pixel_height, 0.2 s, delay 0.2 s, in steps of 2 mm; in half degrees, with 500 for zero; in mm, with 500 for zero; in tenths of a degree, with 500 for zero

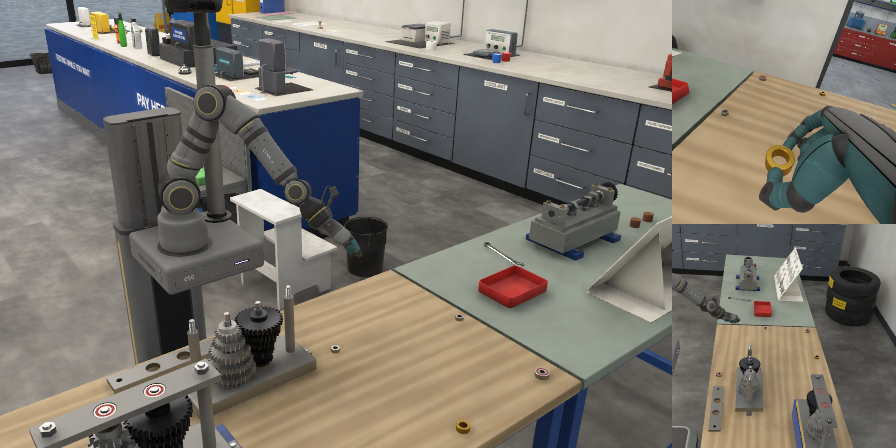R 51 754 1476, 47 85 24, 46 0 -89, 13, tips 14 21 91, 15 56 91, 5 38 52. Base. Camera 1733, 0 41 91, 100 0 0

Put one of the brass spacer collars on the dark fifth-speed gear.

R353221543500513500487t500506498i501493497m500500500 B500500500
